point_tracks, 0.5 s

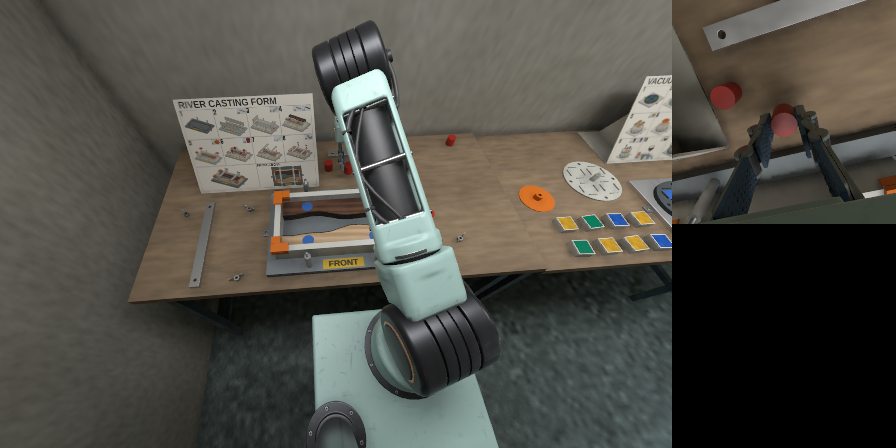R 44 -210 899, 0 53 85, 100 -6 4, 30. Base. Head -5 58. Camera 1552, 0 -53 -85
0: (349.2, 135.8, 0.797)
1: (340.5, 164.0, 0.897)
2: (354.6, 163.2, 0.900)
base: (0.000, 0.000, 0.000)
head: (-0.086, 1.011)

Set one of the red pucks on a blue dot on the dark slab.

0: (359.5, 120.1, 0.686)
1: (353.1, 154.1, 0.787)
2: (359.6, 153.8, 0.788)
